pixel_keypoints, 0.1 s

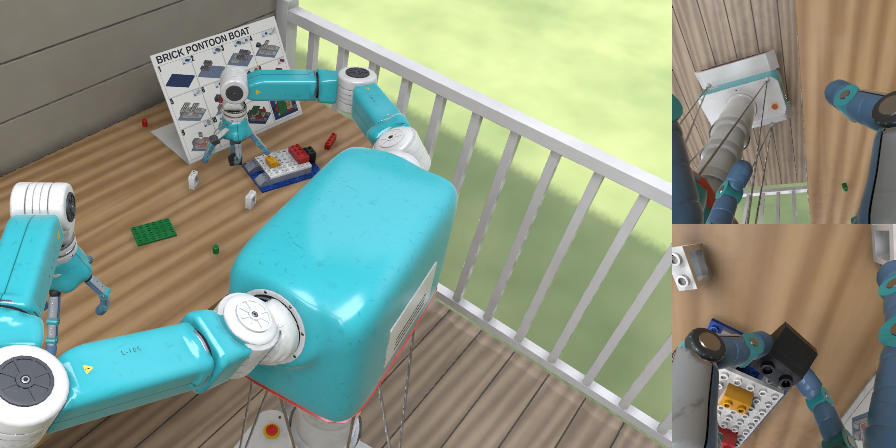R -262 -175 1670, -10 72 69, -30 -68 67, 25, tips 0 -19 122, 77 0 121, 0 19 122, -85 0 118. L -419 131 1019, -10 72 69, -99 -8 -6, 73, tips 0 43 123, 94 0 111, 0 -43 123, -93 0 111. Base. Camera 1134, 10 -72 -68

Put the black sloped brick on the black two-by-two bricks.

R406336503406399506407389501t500525484i499500501m500464473r499500500 L222544500209618500265624500t500499500i503500497m500500499r497500497 B500500500
